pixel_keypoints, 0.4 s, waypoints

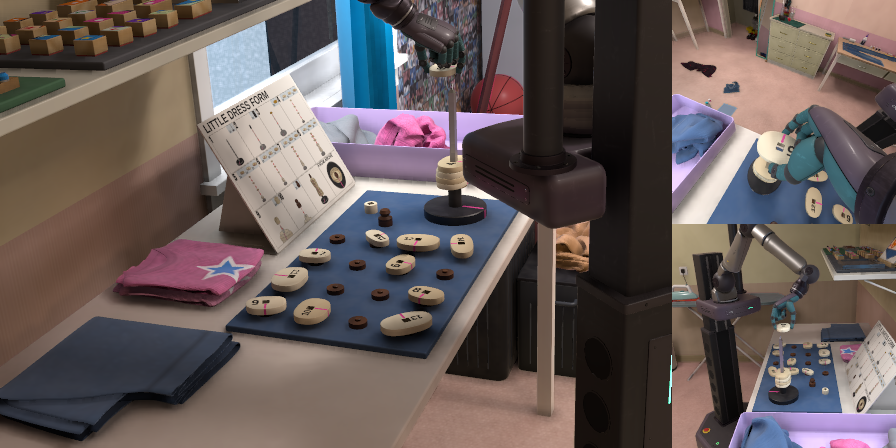R 214 -311 1945, 21 69 69, 94 7 -34, 32, tips 15 13 124, 15 76 126, 6 45 65, -10 42 58, -22 41 53. Base. Camera 783, -7 -93 -37

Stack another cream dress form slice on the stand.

R604285529607354526624356527t500506499i501494500m500499500r500499501l500500500
